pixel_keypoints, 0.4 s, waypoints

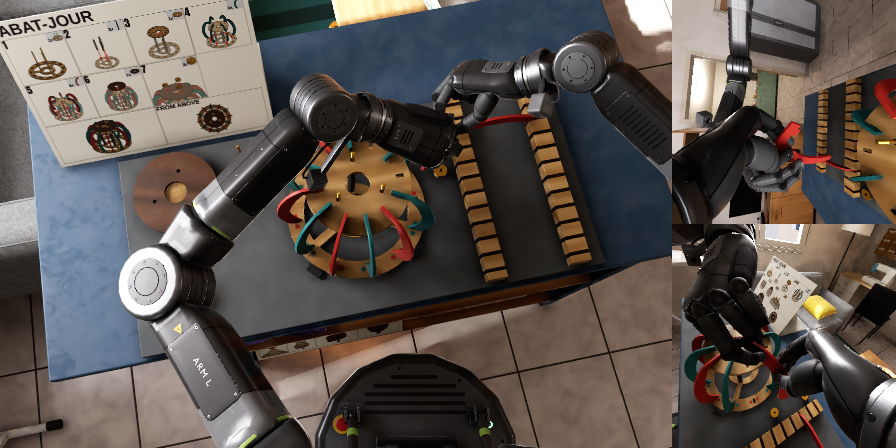R 176 -154 986, -30 55 78, -82 -56 9, 6, tips 16 36 125, 24 57 125, 7 58 125, -10 43 56, -22 42 51. L 150 -125 945, 45 -23 86, -81 -51 28, 0, tips 15 -40 124, 24 -54 125, 7 -54 125, -10 -41 58, -21 -40 52. Base. Camera 1165, -1 -27 -96

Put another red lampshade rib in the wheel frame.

R668254473635349477617327479t499495500i500505500m499504500r500498506l500498506 L566377510t501490497i498506498m499506498r499499499l500499499 B500500500
